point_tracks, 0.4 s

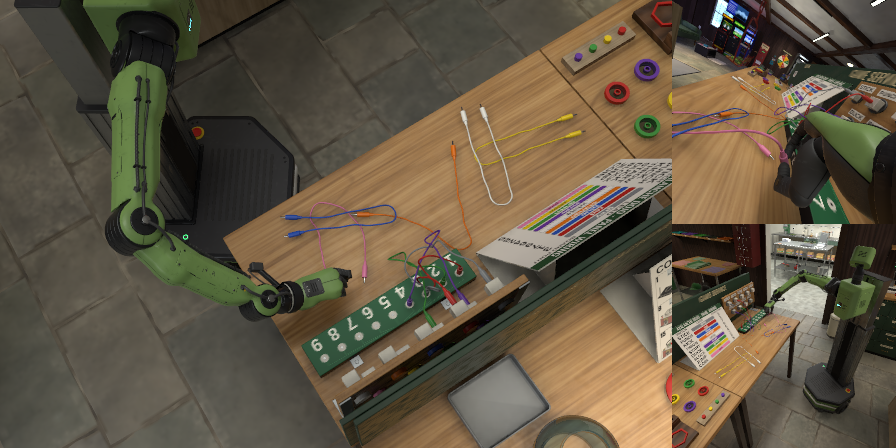R 0 133 1700, 32 17 93, 89 -40 -23, 2, tips 17 35 106, 18 58 107, 7 45 63, -10 43 56. Base. Camera 2512, -6 -36 -93
0: (315.9, 278.4, 1.588)
1: (330.5, 285.8, 1.702)
2: (339.3, 282.0, 1.697)
3: (0.017, 0.035, 0.106)
4: (0.018, 0.058, 0.107)
5: (0.007, 0.045, 0.063)
6: (-0.010, 0.043, 0.056)
base: (0.000, 0.000, 0.000)

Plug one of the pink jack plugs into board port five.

0: (288.6, 320.2, 1.559)
1: (299.3, 304.2, 1.676)
2: (308.3, 303.8, 1.672)
3: (0.019, 0.042, 0.103)
4: (0.019, 0.052, 0.104)
5: (0.007, 0.044, 0.063)
6: (-0.010, 0.042, 0.055)
